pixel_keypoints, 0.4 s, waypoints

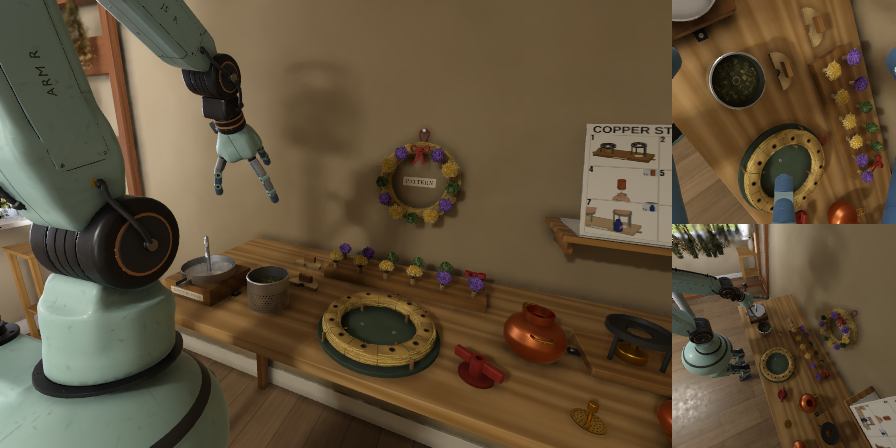R -199 -101 725, 8 64 76, 96 -25 11, 142, tips 0 -82 147, 71 41 147, -71 41 147. Base. Camera 456, 3 -96 -28

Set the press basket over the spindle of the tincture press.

R407467564392531557454503549t500500500i500500500m500500500 B500500500
